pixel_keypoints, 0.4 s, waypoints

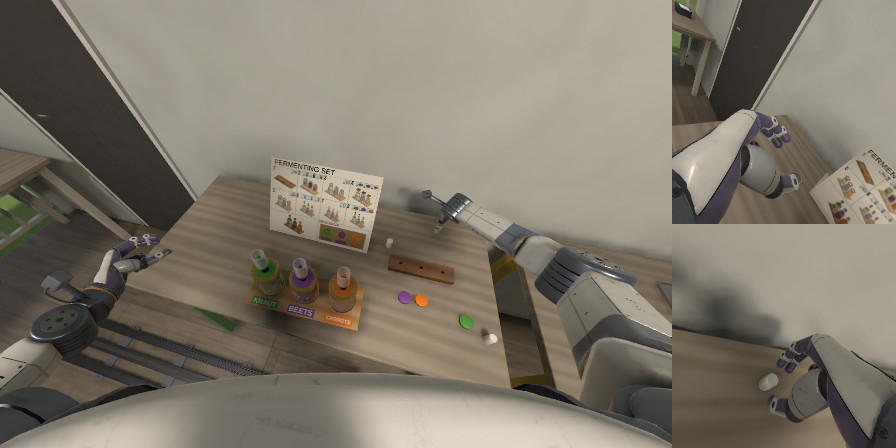R 416 -7 882, -2 57 82, 65 -61 45, 40, tips 15 19 124, 24 74 126, 6 74 125, -10 40 66, -21 39 59. L -461 59 581, 56 -38 73, 80 48 -37, 45, tips 15 -17 125, 23 -77 125, 6 -76 125, -10 -40 66, -22 -39 60. Base. Head 0 52. Camera 769, 0 -62 -79

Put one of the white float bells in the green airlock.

R618463514601502509610486512t500500500i500501500m500501500r500500500l500500500 L260569500329542499317523499t500501500i500501500m500500500r500499500l501500500 B500500500 E502500
